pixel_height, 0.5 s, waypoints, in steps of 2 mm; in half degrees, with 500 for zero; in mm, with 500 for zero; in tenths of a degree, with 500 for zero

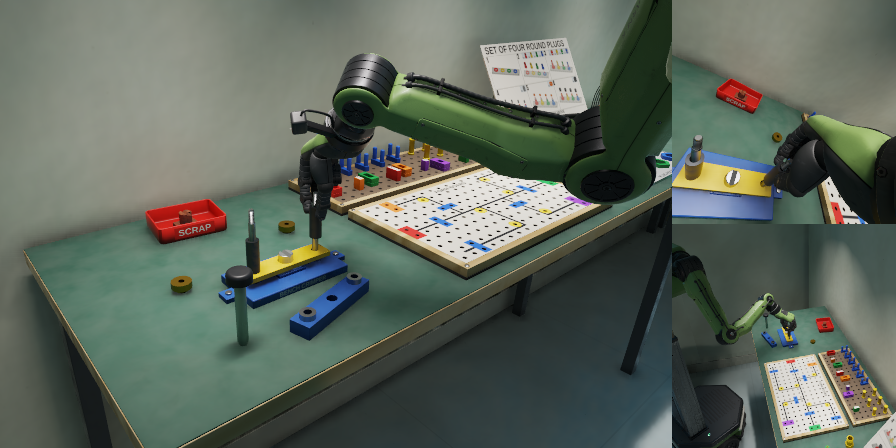R -21 313 728, -5 100 1, -34 -3 94, 9, tips 13 33 124, 25 58 126, 6 57 125, -10 43 56. Base. Camera 1174, 1 42 91, 100 -2 0

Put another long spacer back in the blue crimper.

R315219420500495501491t503510498i498493498m500495498r500500500 B500500500
